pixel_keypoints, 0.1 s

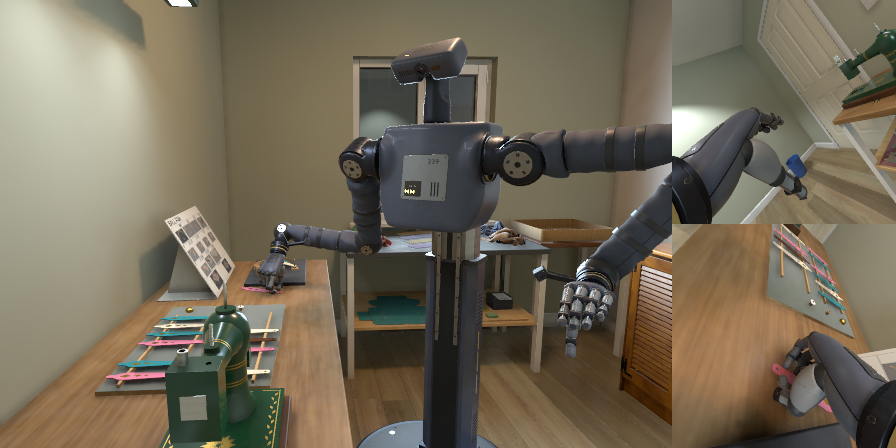R -207 239 1470, 1 99 16, -34 16 -93, 4, tips 18 33 106, 18 59 108, 6 44 67, -10 41 59, -21 40 54. L 397 192 729, -43 78 -46, 42 62 66, 96, tips 15 12 123, 21 -106 124, 4 -106 125, -13 -107 122, -28 -104 102. Base. Camera 459, -1 -99 -16

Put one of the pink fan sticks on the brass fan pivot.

R438553494440603490438604497t500503498i500496498m500500498r499501499l500500499 L742579500 B500500500
